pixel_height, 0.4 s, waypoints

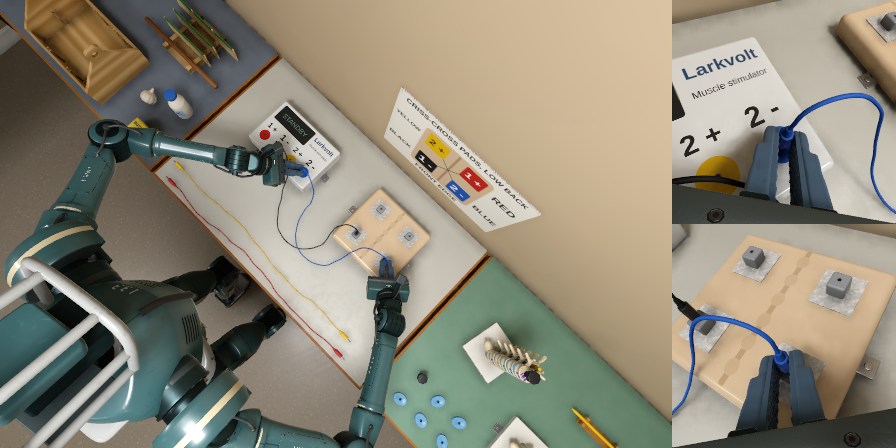R 150 1089 42, 5 69 72, 100 1 -8, 11. L -108 1090 329, 72 69 7, 10 -1 -100, 11. Base. Camera 1177, 0 99 15, 100 0 0

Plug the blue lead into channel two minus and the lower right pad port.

R384264074499500500490 L298170073500500501490
